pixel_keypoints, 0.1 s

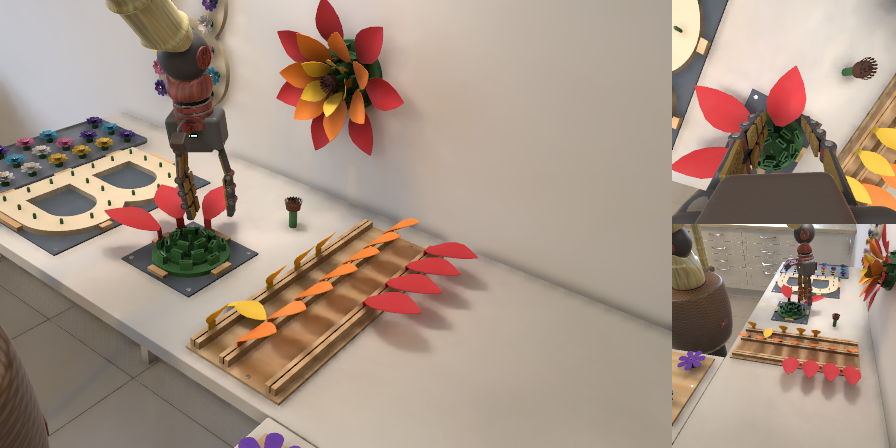R -226 -35 1167, 5 83 55, 99 1 -10, 57. Base. Camera 647, 6 -86 -51

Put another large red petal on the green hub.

R369372479359462482401465476 B500500500
